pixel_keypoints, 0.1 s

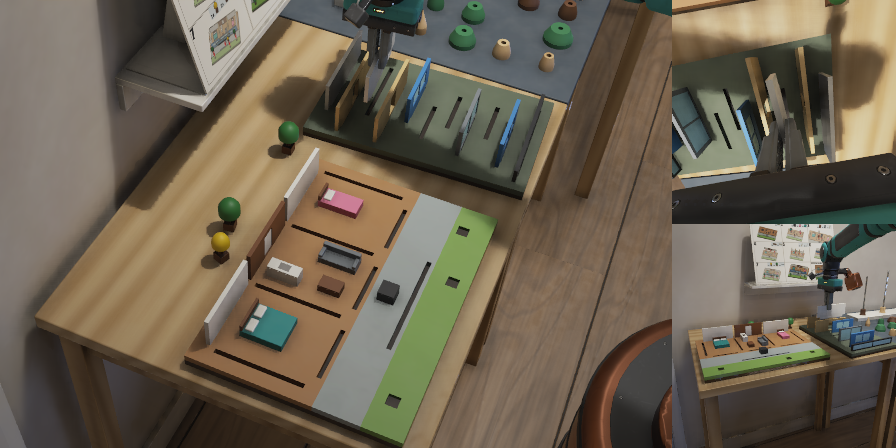R 65 -257 1495, -5 66 75, -95 -26 17, 5. Camera 1830, 5 -66 -75

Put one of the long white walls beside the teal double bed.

R541171474541270476529267475
